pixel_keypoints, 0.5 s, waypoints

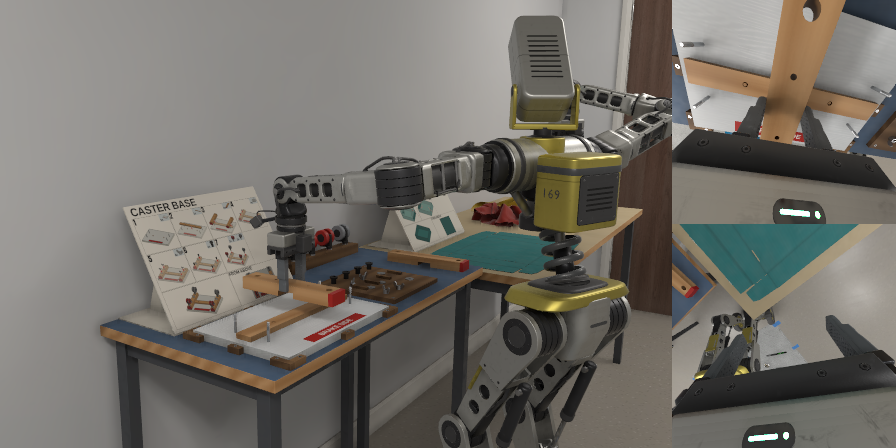R 692 -195 1975, 0 98 19, 84 -10 53, 110. L -97 130 1437, 0 98 20, 56 -17 81, 48. Base. Camera 506, 0 -98 -19

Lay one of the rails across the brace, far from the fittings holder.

R728343500 L432516450441595449423605453 B500500500
